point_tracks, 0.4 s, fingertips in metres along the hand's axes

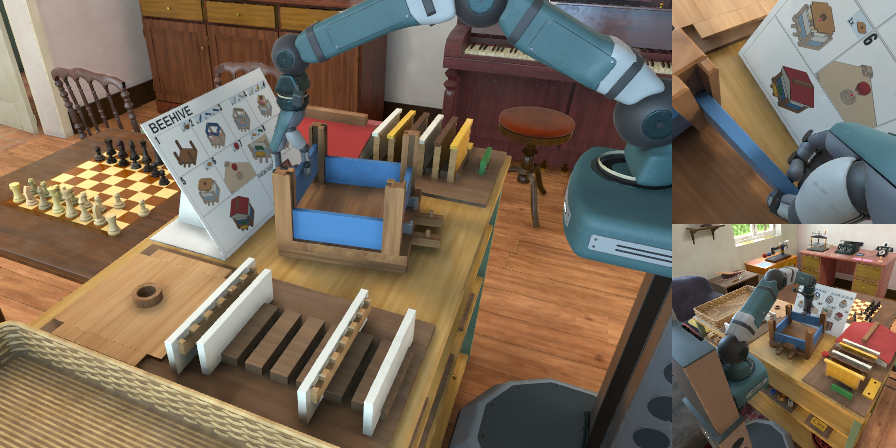R -58 -112 1090, 58 74 35, -80 43 43, 2, tips 18 52 120, 23 67 96, 5 70 102. Base. Camera 611, 0 -85 -53
0: (272.2, 123.9, 1.049)
1: (311.7, 167.3, 1.086)
2: (303.6, 172.2, 1.095)
3 thumb: (0.018, 0.052, 0.120)
4 index: (0.023, 0.067, 0.096)
5 middle: (0.005, 0.070, 0.102)
base: (0.000, 0.000, 0.000)

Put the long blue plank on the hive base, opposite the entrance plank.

0: (273.3, 138.8, 1.066)
1: (311.6, 181.4, 1.103)
2: (304.3, 185.6, 1.112)
3 thumb: (0.020, 0.062, 0.114)
4 index: (0.022, 0.066, 0.097)
5 middle: (0.005, 0.068, 0.102)
